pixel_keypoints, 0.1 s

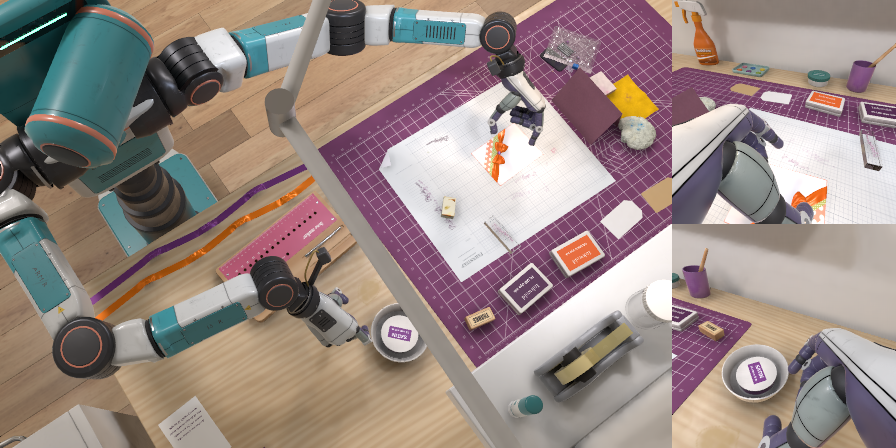R 39 175 1272, 38 1 93, 58 78 -24, 30, tips 16 14 110, 16 80 108, 6 36 86, -8 32 78, -18 32 70. L 382 -191 1420, -22 81 55, -95 -31 8, 42, tips 15 -5 120, 15 -89 121, 6 -36 87, -8 -32 78, -19 -33 71. Camera 1372, 0 -33 -94

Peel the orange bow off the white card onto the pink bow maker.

R465640496487610494499633497t501510495i501490497m500500500r500500499l500500500 L689288528658358526678368527t501490488i501510485m500500501r500500500l500500501
